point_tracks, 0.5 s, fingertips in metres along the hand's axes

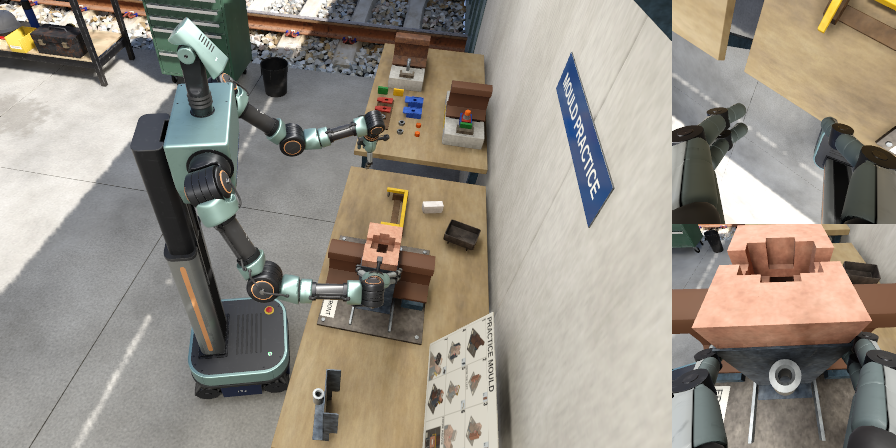R 147 161 1594, 17 -18 97, 98 14 -14, 125, tips 0 -71 146, 12 71 147, -12 70 147. L 120 -286 1943, -10 39 91, 20 91 -37, 80, tips 0 49 146, 12 -48 147, -12 -48 147. Base. Camera 1469, 2 -68 -73
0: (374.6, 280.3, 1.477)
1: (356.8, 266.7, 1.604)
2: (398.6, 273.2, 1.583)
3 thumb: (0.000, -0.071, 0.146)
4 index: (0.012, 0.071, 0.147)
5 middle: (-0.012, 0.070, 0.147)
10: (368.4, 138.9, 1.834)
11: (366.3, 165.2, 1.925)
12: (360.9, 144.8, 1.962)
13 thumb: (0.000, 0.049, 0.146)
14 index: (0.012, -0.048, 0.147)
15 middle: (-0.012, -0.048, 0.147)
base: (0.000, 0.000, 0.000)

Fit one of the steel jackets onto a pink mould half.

0: (373.6, 282.9, 1.466)
1: (355.6, 269.0, 1.593)
2: (398.0, 275.7, 1.572)
3 thumb: (0.000, -0.083, 0.140)
4 index: (0.012, 0.083, 0.141)
5 middle: (-0.012, 0.082, 0.142)
10: (369.7, 137.5, 1.828)
11: (367.9, 164.5, 1.916)
12: (362.3, 144.5, 1.957)
14 index: (0.012, -0.049, 0.147)
